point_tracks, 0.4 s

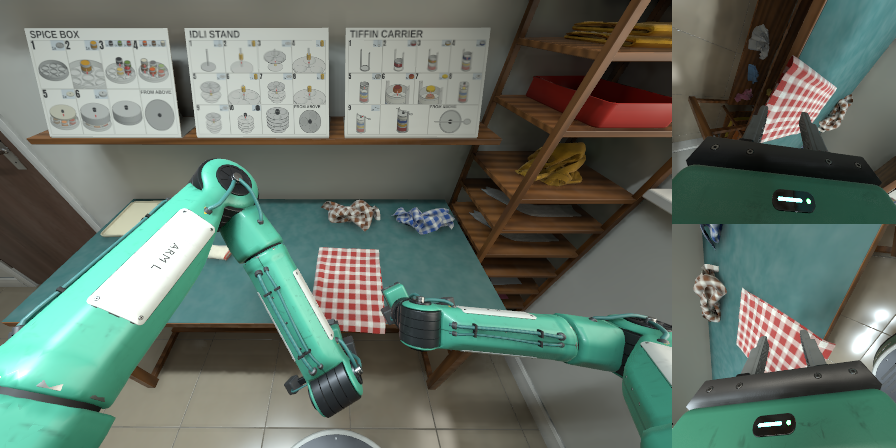R 152 209 652, -2 11 99, 42 90 -9, 47. L -5 280 605, -2 6 100, -28 -96 5, 47. Base. Head 0 42. Camera 1467, 0 -74 -67
0: (403.8, 310.6, 0.533)
1: (384.9, 287.9, 0.655)
2: (395.8, 310.6, 0.649)
10: (333.8, 356.6, 0.485)
11: (329.6, 320.1, 0.607)
12: (336.8, 345.9, 0.603)
base: (0.000, 0.000, 0.000)
head: (0.000, 0.733)

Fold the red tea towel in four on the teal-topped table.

0: (401.0, 346.6, 0.523)
1: (384.2, 307.2, 0.638)
2: (390.0, 329.7, 0.646)
10: (315.3, 371.1, 0.502)
11: (319.7, 324.4, 0.616)
12: (322.5, 348.0, 0.626)
